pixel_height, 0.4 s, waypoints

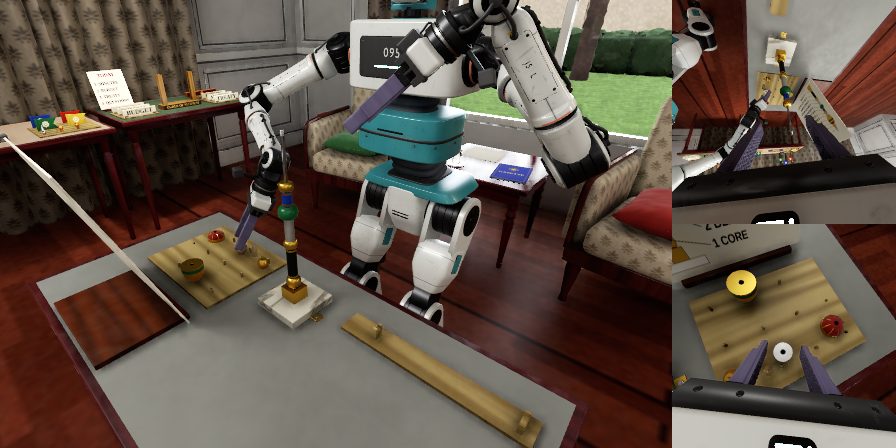R -286 557 938, -47 88 -11, -22 0 97, 60. L 43 153 671, -67 69 28, -38 0 -92, 80. Camera 604, -1 48 88, 100 1 0

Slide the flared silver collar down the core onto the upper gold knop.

R238245025500500500500 L360118451
